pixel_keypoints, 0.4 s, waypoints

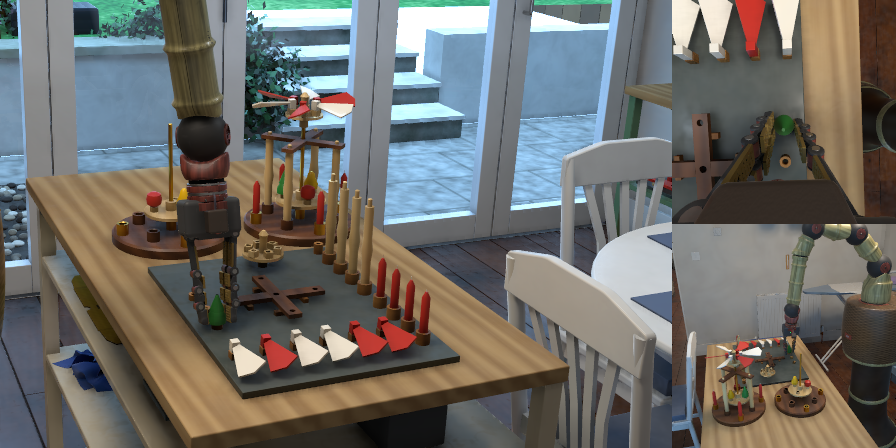R -192 137 1734, 6 99 11, -91 10 -41, 29. Base. Camera 1561, 5 -94 -33

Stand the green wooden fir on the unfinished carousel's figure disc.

R375509499393618498367623500 B500500500
